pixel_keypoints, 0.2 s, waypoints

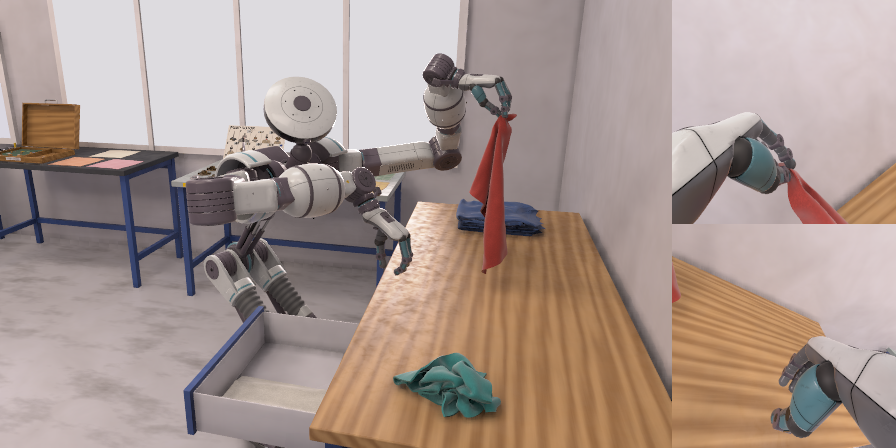R 162 118 1614, -1 95 32, 77 21 -61, 38, tips 21 29 153, 30 87 155, 6 87 155. L 523 -350 1761, 48 88 5, -77 39 50, 0, tips 21 -55 152, 37 -69 155, 6 -58 152. Base. Camera 1587, 0 -95 -31

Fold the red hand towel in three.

R556501500545554501564564498t500499500i500500500m500501500 L645284485660337485666333484t505470485i492523489m500506497 B500500519
